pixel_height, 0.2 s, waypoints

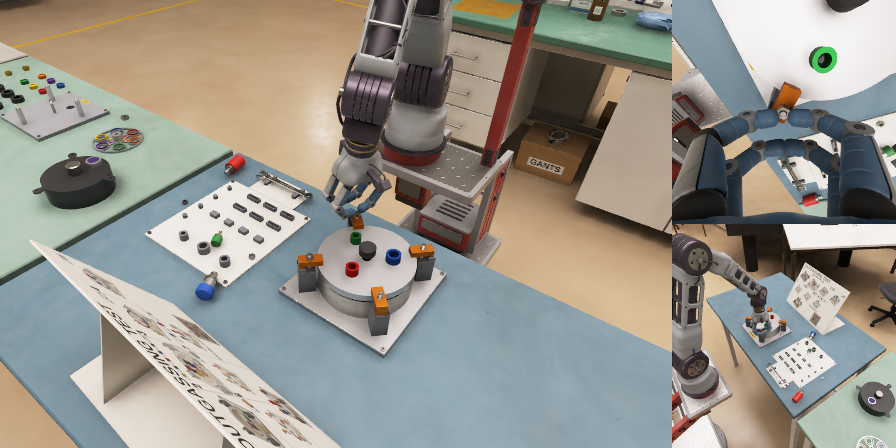R 43 571 730, -7 99 11, -83 0 -56, 7, tips 19 -12 130, 18 12 130, -18 6 130, -18 -5 131. Base. Camera 665, 2 64 77, 100 -2 0

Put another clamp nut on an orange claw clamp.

R354208092501559501493t500508496i500486493m500487492r500513492 B500500500
